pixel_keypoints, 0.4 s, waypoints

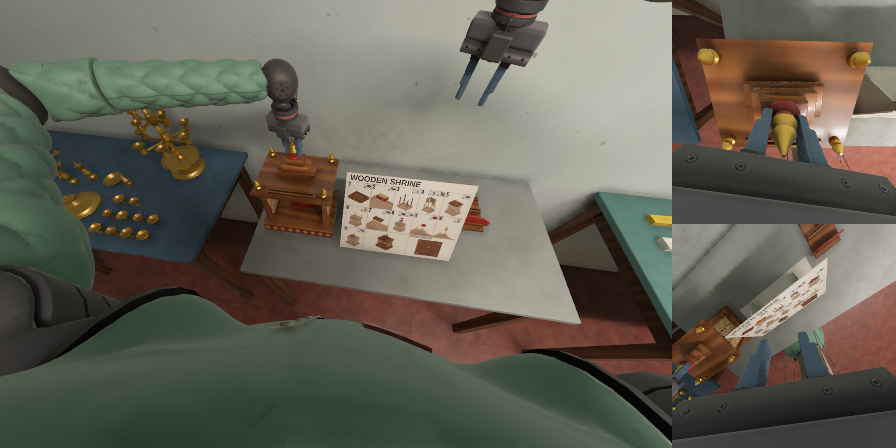R 283 -268 466, 0 51 86, 85 45 -27, 36. L -134 -233 712, 0 52 86, 93 31 -19, 30. Base. Head 9 59. Camera 1592, 0 -51 -86

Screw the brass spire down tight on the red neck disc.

R671196504621301503648313503 L451339509460392511454390503 B500500500
